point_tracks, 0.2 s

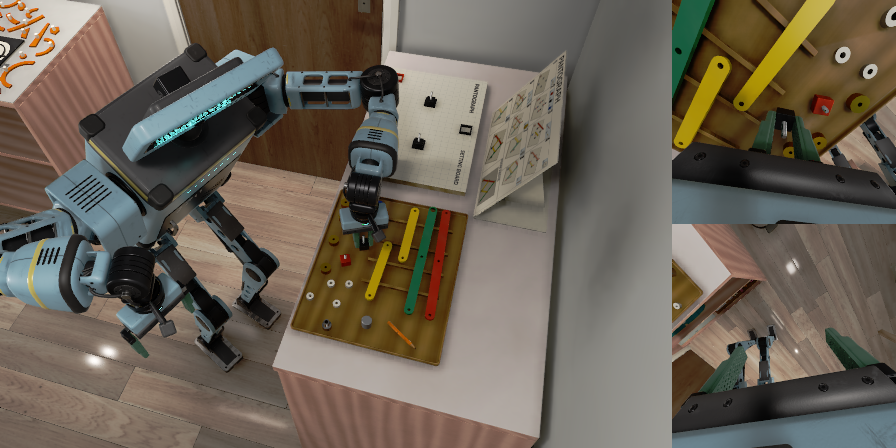R -334 206 1112, 4 59 80, -62 65 -45, 110. L 71 45 1441, 3 60 80, -99 14 -6, 24. Base. Camera 1239, -4 -59 -80
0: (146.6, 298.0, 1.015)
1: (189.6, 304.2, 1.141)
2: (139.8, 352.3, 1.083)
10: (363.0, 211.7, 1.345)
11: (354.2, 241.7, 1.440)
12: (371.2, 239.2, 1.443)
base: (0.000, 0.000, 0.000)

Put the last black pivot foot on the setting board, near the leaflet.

0: (146.5, 297.8, 1.015)
1: (189.5, 304.0, 1.141)
2: (139.7, 352.2, 1.083)
10: (372.3, 195.1, 1.346)
11: (364.3, 226.6, 1.440)
12: (378.6, 223.4, 1.444)
